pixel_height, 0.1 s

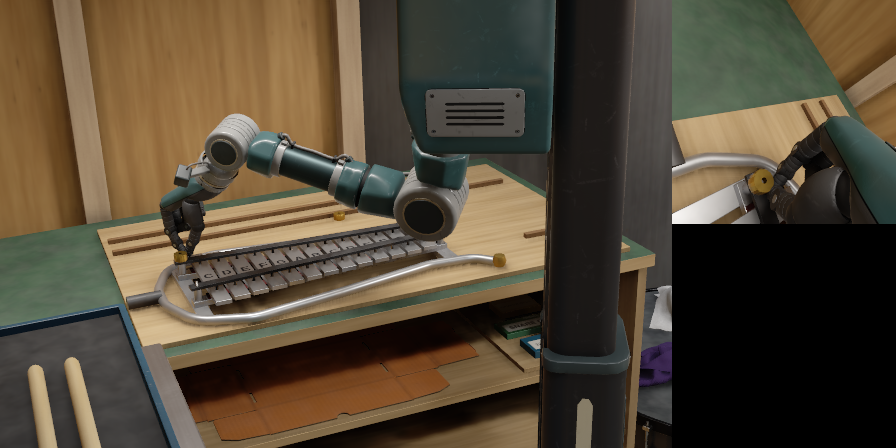R -280 627 1517, -1 100 1, -84 -2 54, 0, tips 17 42 122, 19 51 123, 7 45 62, -10 43 56, -22 42 51. Base. Camera 692, -2 37 93, 100 5 0

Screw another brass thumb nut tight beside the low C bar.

R183248066500500500500t501517493i501483492m500500500r500499500l500500500 B500500500
